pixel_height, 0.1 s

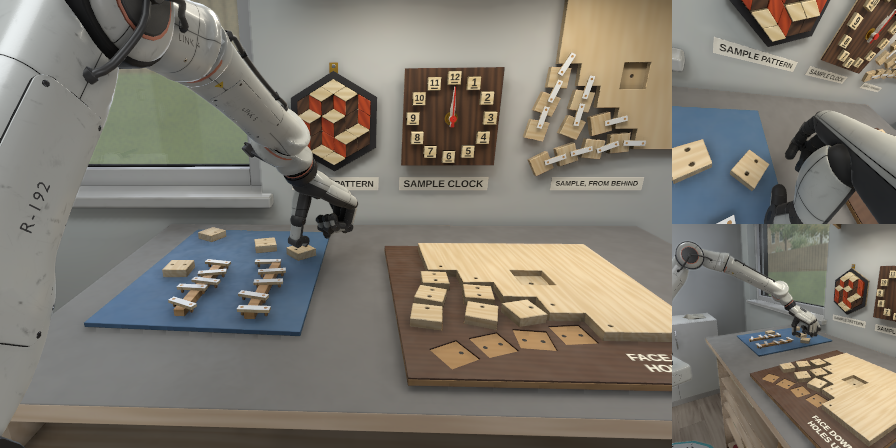R -47 335 863, -11 99 11, 70 0 72, 28, tips 24 32 155, 23 101 157, 9 61 105, -14 57 94, -30 56 85. Base. Camera 389, 0 32 95, 100 1 0

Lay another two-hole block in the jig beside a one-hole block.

R302241047501511499501t500500500i500500500m500500499r500500500l500500500 B500500500
